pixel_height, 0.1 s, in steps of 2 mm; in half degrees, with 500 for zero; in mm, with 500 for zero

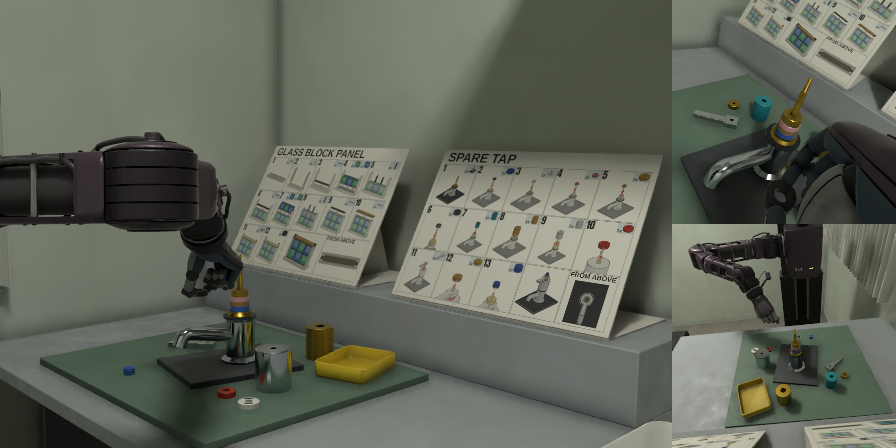R -203 243 1157, -30 94 17, 48 -1 88, 11, tips 15 23 91, 15 55 92, 5 38 55, -9 36 49, -18 34 44. Camera 1202, 0 11 99, 100 -1 0

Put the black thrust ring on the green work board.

R188325460499500500496t500502499i500497499m500499500r500500501l500500500
